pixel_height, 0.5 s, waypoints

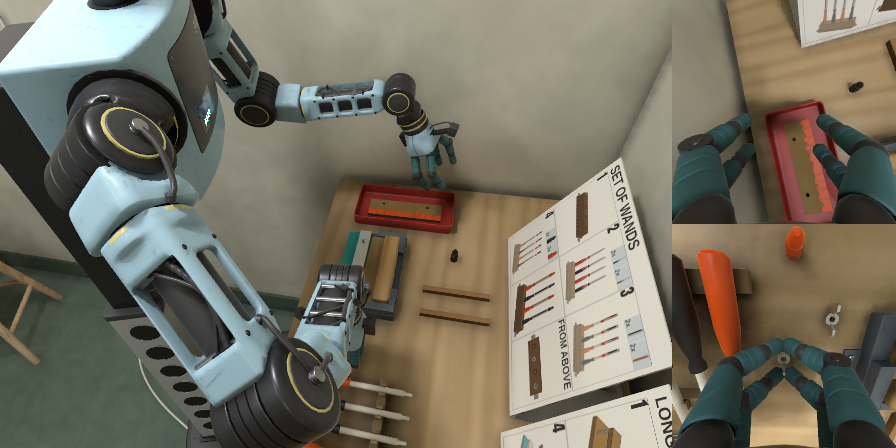R -34 805 418, 0 100 0, 22 0 98, 0, tips 19 -7 130, 19 6 130, -19 7 131, -19 -7 131. L 190 707 814, 44 89 -10, -45 12 -88, 66, tips 19 41 131, 19 -41 131, -19 -41 131, -19 41 131. Base. Camera 837, -5 73 68, 100 7 0

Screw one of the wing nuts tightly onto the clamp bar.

R348316088516427468500t500505498i500490495m500489495r500511495 L439171131i500499500m500499500r500500500
